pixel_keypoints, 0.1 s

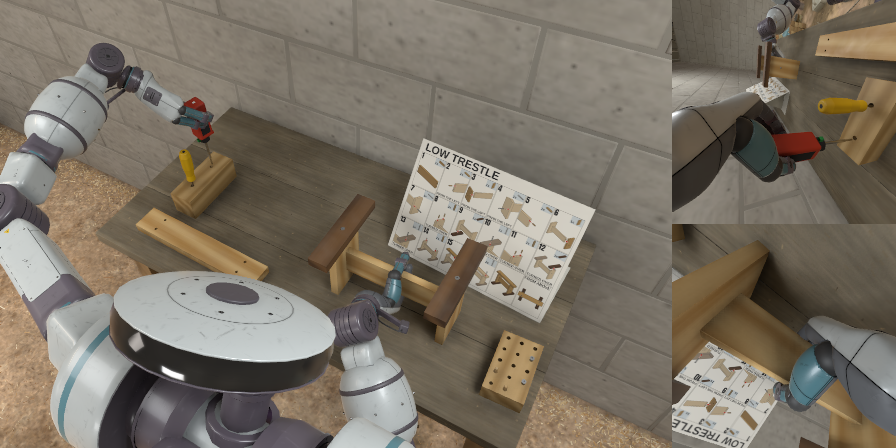R 162 96 1375, 43 -80 42, 11 51 85, 24, tips 21 29 150, 29 81 151, 7 66 151. L -361 -283 1516, 52 4 85, -70 -55 46, 35, tips 21 -29 153, 28 -84 154, 5 -84 153. Base. Camera 1222, -4 -64 -77

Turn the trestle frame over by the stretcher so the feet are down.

R547624500567554505567563495t503543486i500484497m500490496 L325324500356334498366344503t504448478i501533487m500513495
